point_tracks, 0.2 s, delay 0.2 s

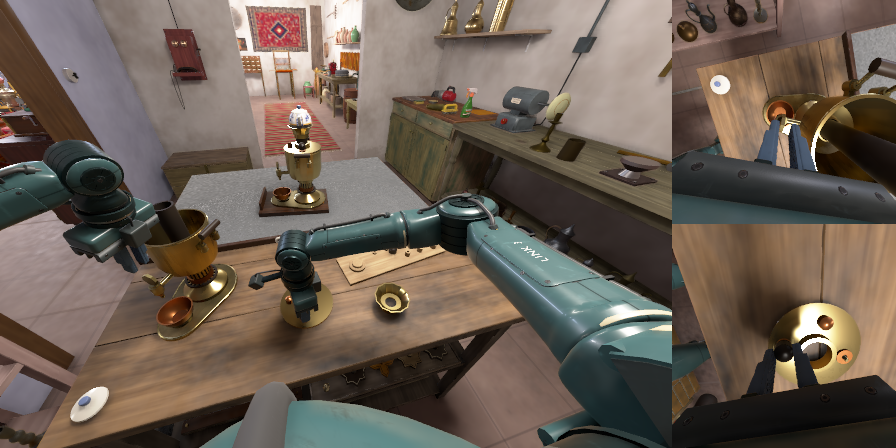R -79 213 548, 0 79 61, -39 -57 73, 24. L -396 75 443, -24 73 64, 21 -61 77, 15. Base. Head -14 38. Camera 551, 0 -79 -62
0: (297.7, 279.0, 0.475)
1: (305.3, 318.1, 0.532)
2: (300.1, 302.7, 0.564)
10: (110.7, 215.4, 0.366)
11: (142.5, 254.6, 0.456)
12: (126.7, 267.6, 0.430)
base: (0.000, 0.000, 0.000)
head: (-0.240, 0.664)

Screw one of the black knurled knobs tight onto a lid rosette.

0: (297.4, 278.9, 0.474)
1: (308.6, 319.9, 0.528)
2: (297.3, 301.4, 0.567)
10: (110.6, 215.3, 0.366)
11: (142.4, 254.6, 0.456)
12: (126.6, 267.5, 0.430)
